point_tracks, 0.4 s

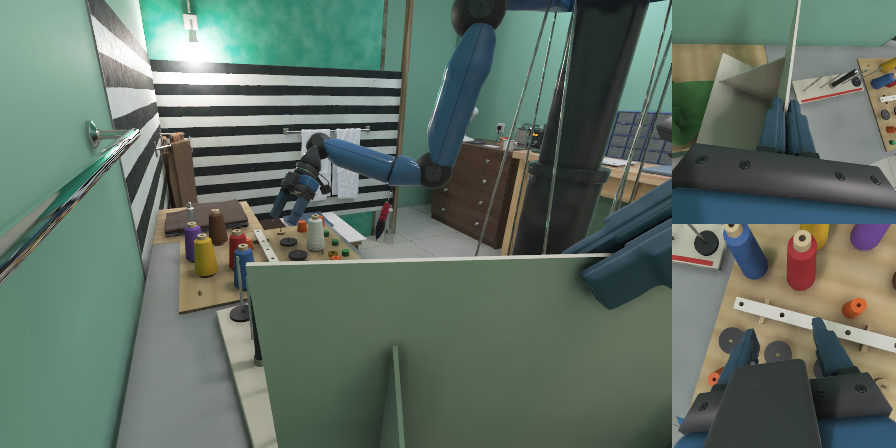R -142 -21 919, -43 89 -15, -74 -25 62, 64. L 151 26 190, -73 60 33, -4 -52 85, 7. Base. Camera 443, 2 -93 -36
0: (302.4, 177.1, 0.937)
1: (293.4, 219.2, 0.893)
2: (273.4, 211.9, 0.945)
10: (869.0, 121.5, 0.151)
11: (586.0, 255.2, 0.202)
12: (620.4, 285.9, 0.179)
base: (0.000, 0.000, 0.000)

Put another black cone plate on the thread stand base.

0: (303.0, 176.1, 1.027)
1: (299.2, 214.7, 0.981)
2: (277.6, 209.3, 1.025)
10: (869.9, 119.4, 0.151)
11: (590.8, 257.2, 0.199)
12: (616.3, 279.8, 0.182)
